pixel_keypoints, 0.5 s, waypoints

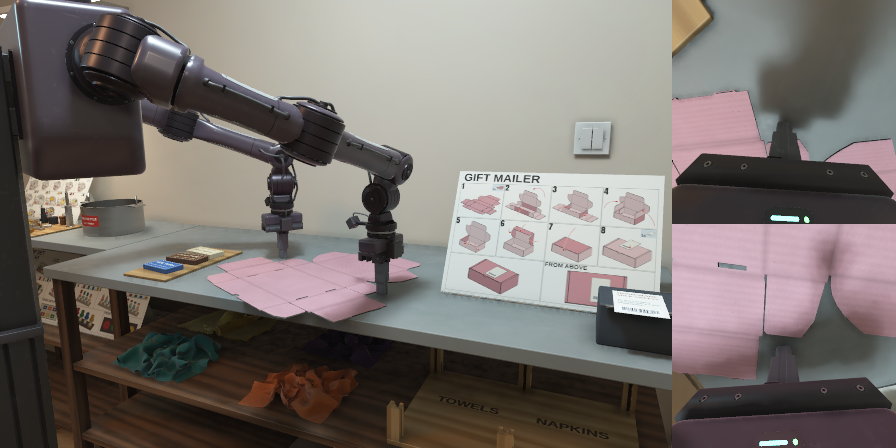R 104 146 1134, 3 99 17, 65 -14 74, 0. L -155 87 1468, 0 98 20, 90 -9 42, 0. Base. Camera 378, -2 -98 -19

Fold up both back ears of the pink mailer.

R543525500540604498547600502 L444489500451548502441550499 B500500500
